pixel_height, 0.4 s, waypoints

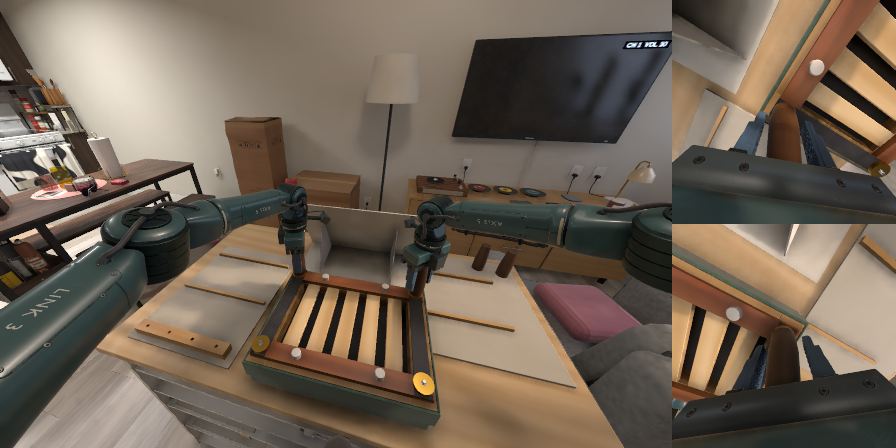R 218 437 428, 0 100 -1, 88 0 47, 50. L -110 436 505, 0 100 0, 11 0 -99, 50. Base. Camera 583, 0 52 86, 100 0 0

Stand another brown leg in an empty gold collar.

R433250246499489495500 L284237244500501497500 B500500500
